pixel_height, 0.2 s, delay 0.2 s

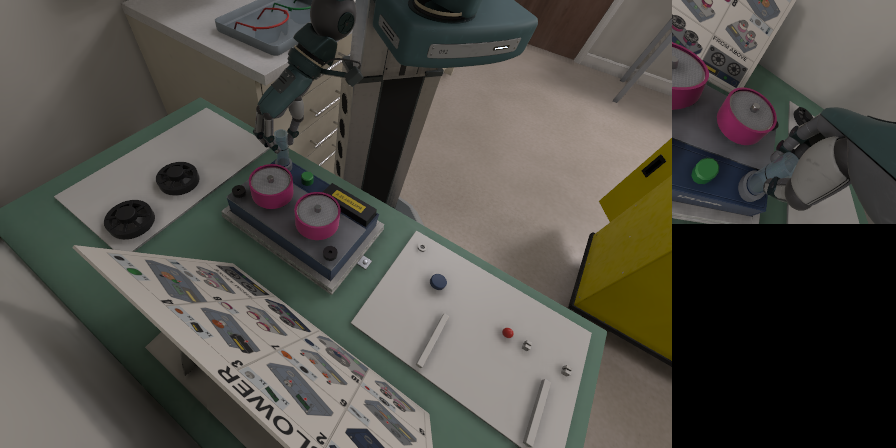R -79 434 503, -2 100 -3, -83 -3 -56, 17, tips 15 31 124, 24 63 125, 5 62 125. Base. Camera 563, 5 81 58, 100 -6 0

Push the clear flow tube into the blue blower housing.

R281141128500500500518t500490500i500510500m500510500 B500500500
